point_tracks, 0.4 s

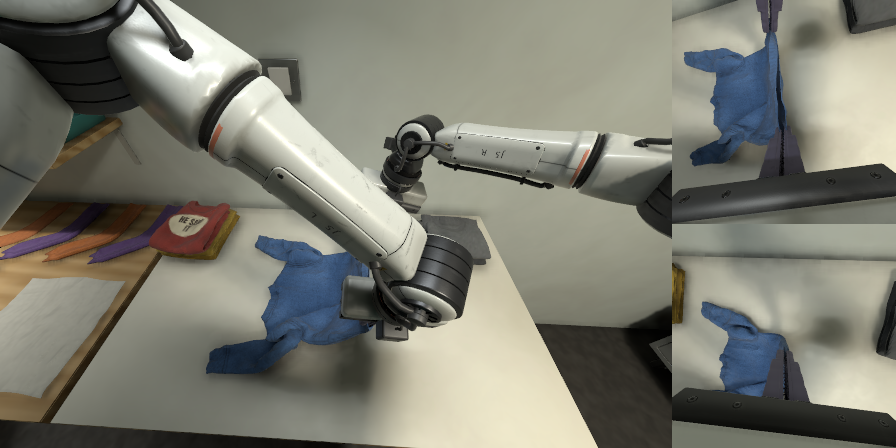R 70 25 587, -25 63 73, 96 22 15, 3. L 57 170 447, -10 47 87, 99 12 5, 3. Base. Head 3 46. Camera 566, 0 -70 -72
0: (384.8, 197.5, 0.499)
1: (359.8, 232.3, 0.585)
2: (369.1, 234.4, 0.588)
10: (385.4, 304.5, 0.342)
11: (372.7, 317.4, 0.447)
12: (360.4, 316.2, 0.446)
base: (0.000, 0.000, 0.000)
head: (0.050, 0.798)

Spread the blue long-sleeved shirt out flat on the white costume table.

0: (400.1, 210.4, 0.526)
1: (374.1, 242.8, 0.610)
2: (384.0, 244.9, 0.614)
10: (405.0, 317.2, 0.365)
11: (390.8, 326.7, 0.471)
12: (380.4, 325.8, 0.470)
